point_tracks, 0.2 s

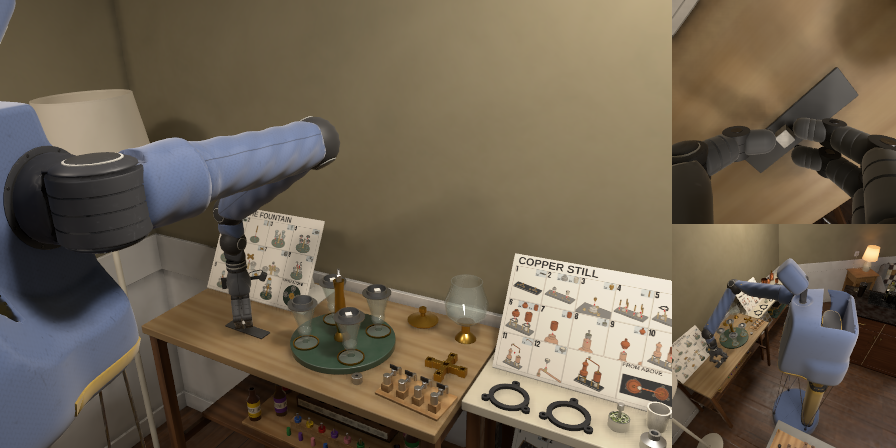R -278 298 1732, 7 94 35, 16 33 -93, 15, tips 0 -20 159, 15 18 160, -15 19 160. Base. Camera 891, -6 -93 -35
0: (238.4, 285.6, 1.690)
1: (243.3, 318.2, 1.748)
2: (243.5, 323.9, 1.715)
3: (0.000, -0.020, 0.159)
4: (0.015, 0.018, 0.160)
5: (-0.015, 0.019, 0.160)
base: (0.000, 0.000, 0.000)

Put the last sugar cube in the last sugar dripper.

0: (238.4, 285.6, 1.690)
1: (243.3, 318.8, 1.745)
2: (243.4, 323.3, 1.719)
3: (0.000, -0.016, 0.159)
4: (0.015, 0.013, 0.160)
5: (-0.015, 0.014, 0.160)
